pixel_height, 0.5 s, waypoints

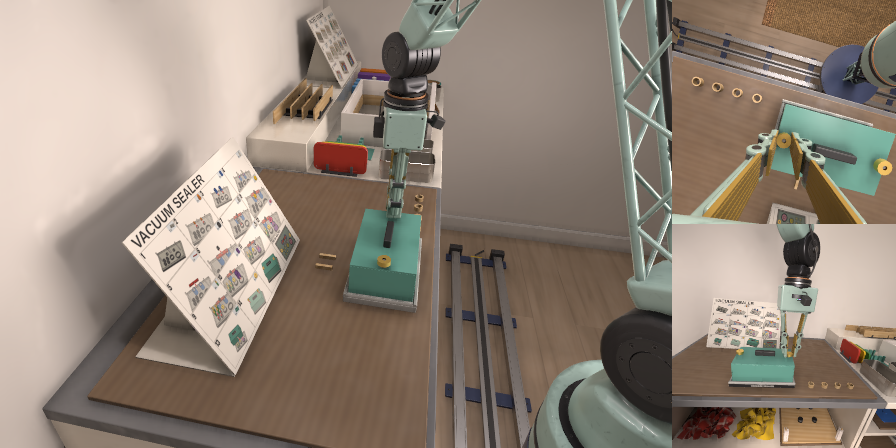R 148 537 909, 0 100 0, -7 0 -100, 25. Base. Camera 674, 1 55 84, 100 -2 0

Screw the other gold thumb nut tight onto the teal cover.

R393204136500502500512 B500501500
